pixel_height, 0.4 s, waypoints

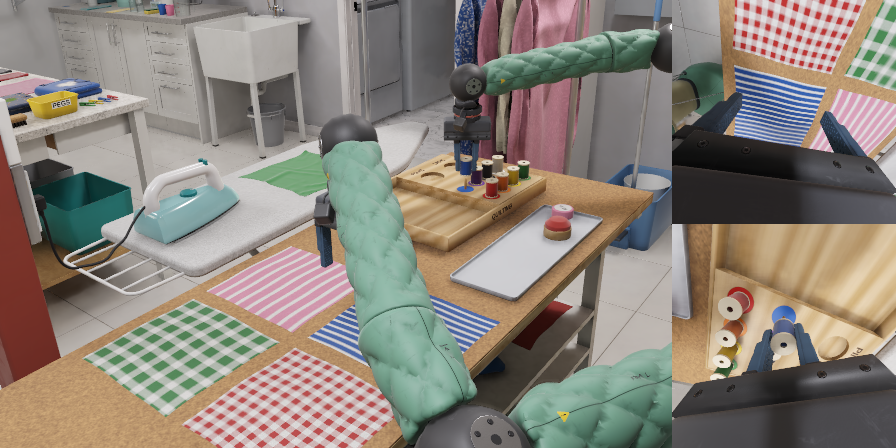R 291 603 1601, 0 100 0, -99 0 14, 29. L 1 524 954, 0 100 0, -75 0 66, 110. Base. Camera 706, -2 42 91, 100 5 0

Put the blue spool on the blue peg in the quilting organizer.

R465168093500500500494 L354268182 B500500500
